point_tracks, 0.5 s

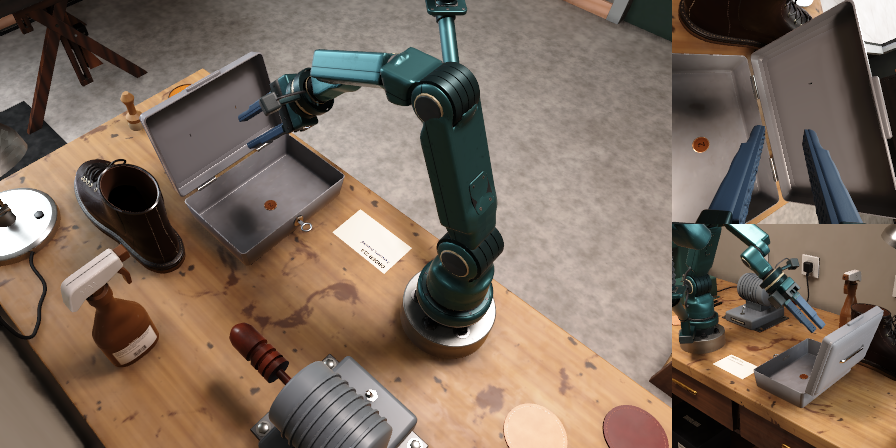R -143 -158 915, -68 22 70, -32 -95 -1, 36. Camera 815, 1 -60 -80
0: (294.2, 102.0, 0.831)
1: (255.1, 144.7, 0.916)
2: (244.3, 112.9, 0.915)

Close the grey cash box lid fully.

0: (254.7, 71.0, 0.832)
1: (217.5, 97.2, 0.926)
2: (201.5, 66.0, 0.901)
